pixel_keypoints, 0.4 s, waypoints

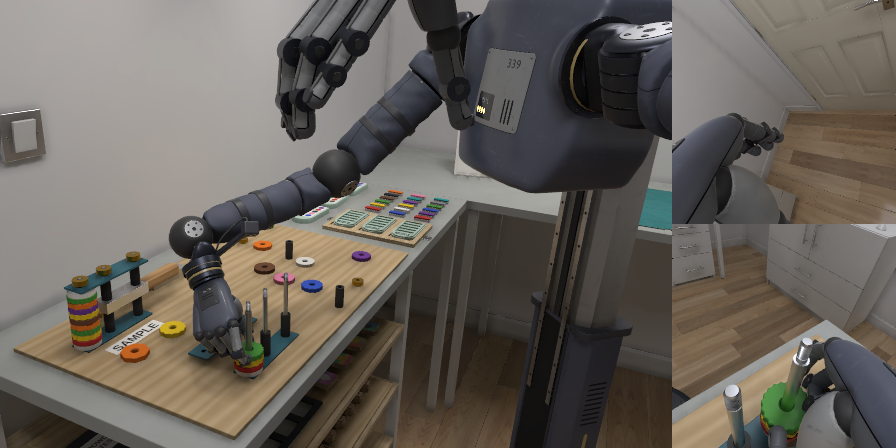R -139 214 937, 43 83 35, 9 35 -93, 26, tips 16 19 107, 16 75 107, 6 45 63, -10 43 56, -22 41 51. L 30 -73 377, -4 94 35, 96 -7 29, 96, tips 15 12 123, 21 -106 124, 4 -106 125, -13 -107 122, -28 -104 102. Camera 1423, 4 -94 -35

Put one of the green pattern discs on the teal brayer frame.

R379607500416679503414706497t499495502i500505502m500500500r500500500l500500500
